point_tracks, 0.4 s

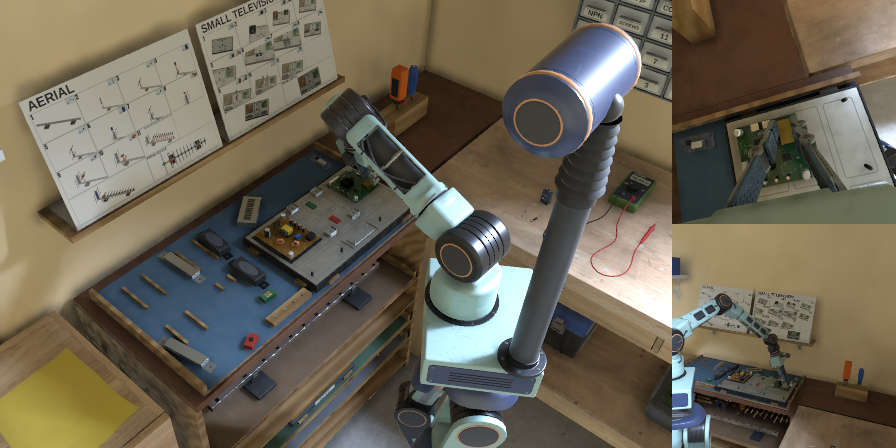R 97 -139 1960, 26 45 85, 75 47 -47, 23. Base. Camera 1299, 1 -74 -68
0: (359.1, 152.6, 1.858)
1: (362.9, 171.8, 1.970)
2: (374.2, 178.2, 1.950)
base: (0.000, 0.000, 0.000)

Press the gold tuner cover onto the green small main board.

0: (359.2, 158.2, 1.873)
1: (366.0, 178.9, 1.979)
2: (371.2, 181.9, 1.970)
